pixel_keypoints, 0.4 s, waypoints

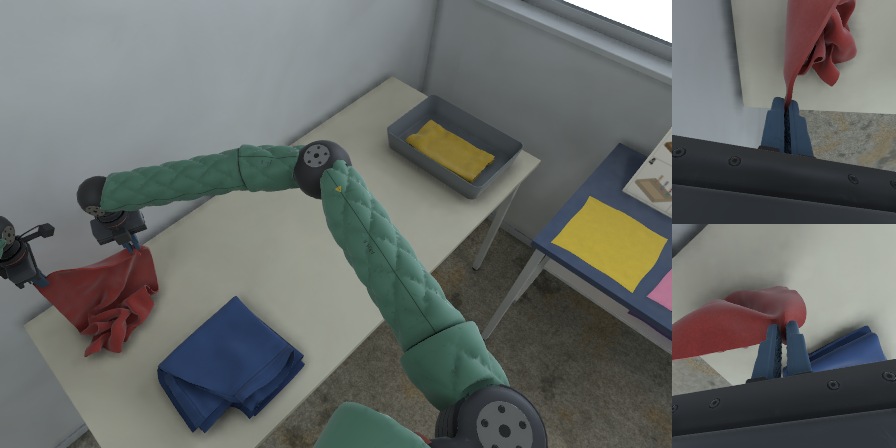R -520 56 1167, -2 56 83, 90 -35 26, 8. L -717 138 1109, -1 56 83, 56 69 -46, 3. Base. Camera 1219, -1 -59 -81

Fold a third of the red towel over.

R280473477294518480302513479 L177531472207574477206567474 B500501500
